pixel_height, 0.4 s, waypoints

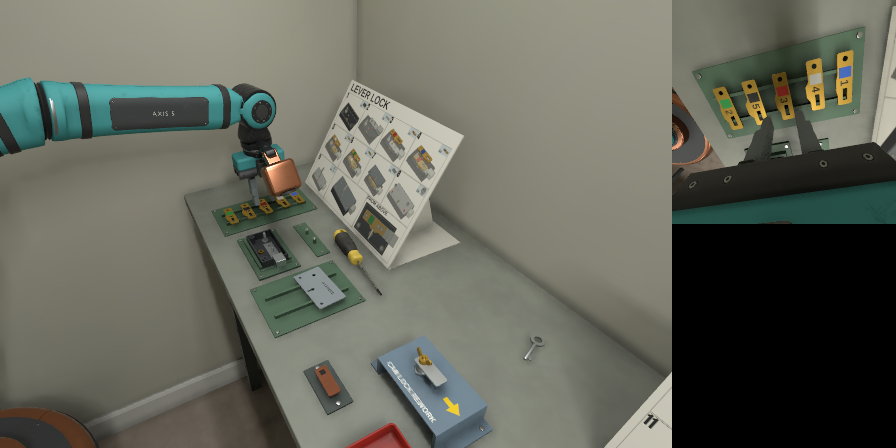R -185 520 867, 0 100 -1, 88 0 48, 31. Camera 574, -1 57 82, 100 2 0

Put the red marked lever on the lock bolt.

R262194050501500500500
